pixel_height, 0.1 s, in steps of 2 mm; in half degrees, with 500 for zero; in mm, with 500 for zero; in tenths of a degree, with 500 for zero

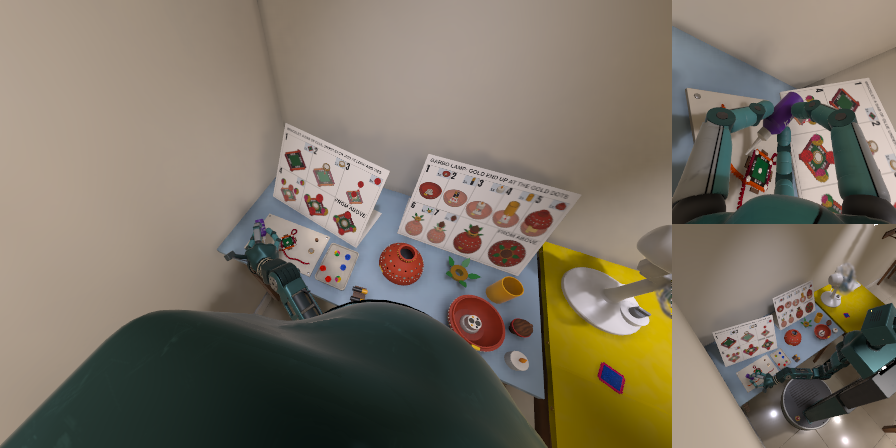R -252 643 394, -27 21 94, 81 -49 34, 27, tips 0 -23 153, 16 9 151, -21 12 153. Base. Camera 1487, 0 84 55, 100 0 0

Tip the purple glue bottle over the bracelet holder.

R259230423500500500485t500503499i500500500m507499498 B500500500
